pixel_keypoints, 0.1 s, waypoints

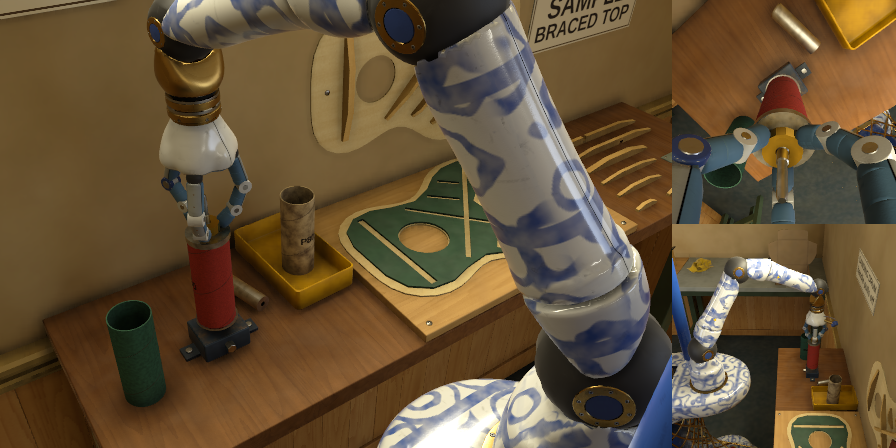R -161 -3 835, -2 81 59, 86 31 -40, 25, tips 0 -21 145, 17 10 145, -19 10 145. Base. Camera 706, 2 -81 -59

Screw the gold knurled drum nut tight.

R362369499353490493390498505t500499500i501500500m499501500 B500501500
